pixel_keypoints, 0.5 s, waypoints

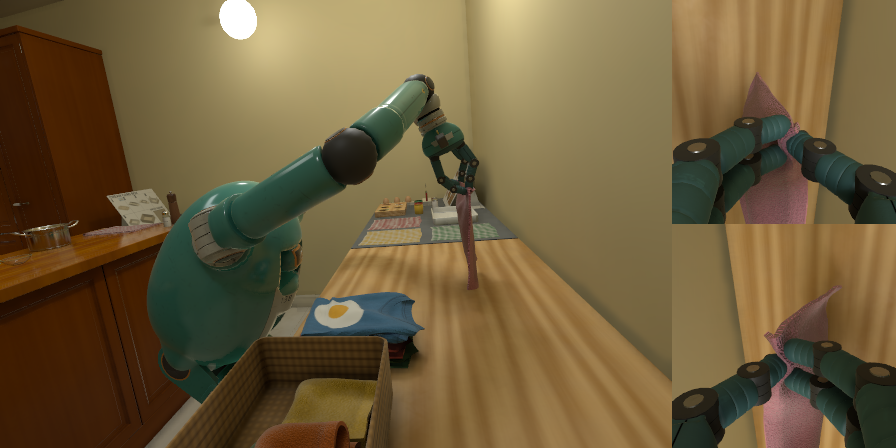R 289 -85 814, 48 87 9, -85 43 29, 0, tips 0 -6 146, 12 8 146, -12 7 148. L 333 -120 999, 47 88 8, 85 -43 -30, 0, tips 0 9 146, 12 -4 146, -12 -5 147. Base. Camera 1156, -12 -98 -18

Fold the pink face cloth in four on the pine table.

R605382502635448500625456503t500517491i500489495m500485493 L602385506626438501617445503t500482491i500512494m500514494 B500500500
